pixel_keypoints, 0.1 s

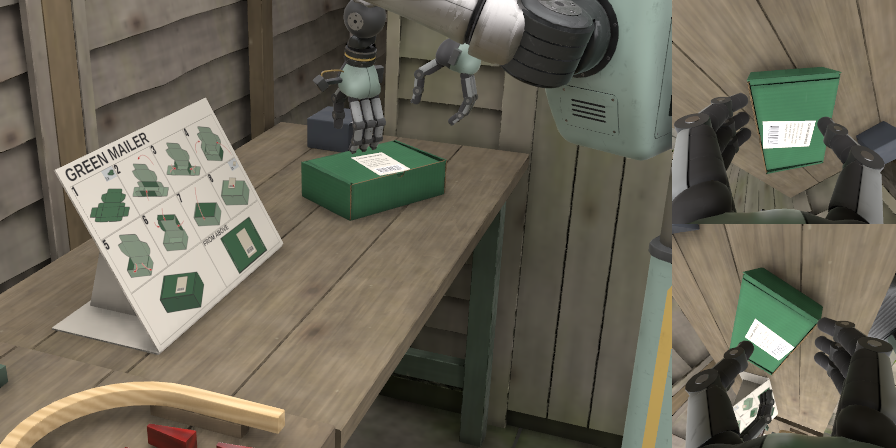R 209 -244 1902, -36 85 37, 87 45 -19, 72, tips 0 -45 145, 23 46 147, 0 44 147, -23 45 147. L 29 -179 1790, -10 85 52, -49 -50 72, 81, tips 0 50 145, 23 -49 147, 0 -49 147, -23 -48 147. Base. Camera 702, 1 -92 -39

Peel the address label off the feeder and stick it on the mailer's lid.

R636225497593291501636321497t500496500i500503500m500503500r500503500 L506264476488336478512369476t500500500m500500500r500500500 B500500500
